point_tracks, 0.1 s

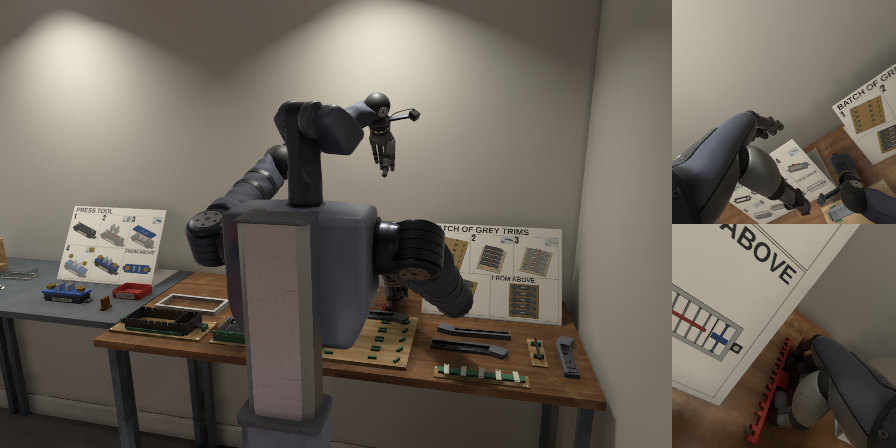R 185 280 1725, 2 97 26, 31 -25 92, 20, tips 16 22 106, 17 72 108, 6 44 74, -10 40 66, -21 39 59. L 157 -163 1563, 2 97 25, -25 25 -94, 96, tips 15 12 123, 21 -106 124, 4 -106 125, -13 -107 122, -28 -104 102. Base. Camera 705, -2 -97 -25
0: (390.6, 272.7, 1.694)
1: (389.0, 308.9, 1.707)
2: (391.5, 304.1, 1.744)
3: (0.016, 0.022, 0.106)
4: (0.017, 0.072, 0.108)
5: (0.006, 0.044, 0.074)
6: (-0.010, 0.040, 0.066)
7: (-0.021, 0.039, 0.059)
10: (387.1, 129.4, 1.533)
11: (383.6, 172.4, 1.509)
12: (389.5, 166.6, 1.618)
13: (0.015, 0.012, 0.123)
14: (0.021, -0.106, 0.124)
15: (0.004, -0.106, 0.125)
16: (-0.013, -0.107, 0.122)
17: (-0.028, -0.104, 0.102)
base: (0.000, 0.000, 0.000)

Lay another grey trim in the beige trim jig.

0: (390.6, 272.8, 1.694)
1: (389.3, 308.1, 1.713)
2: (391.1, 304.9, 1.738)
3: (0.017, 0.034, 0.106)
4: (0.018, 0.060, 0.108)
10: (387.0, 129.4, 1.533)
11: (383.6, 172.4, 1.509)
12: (389.5, 166.7, 1.618)
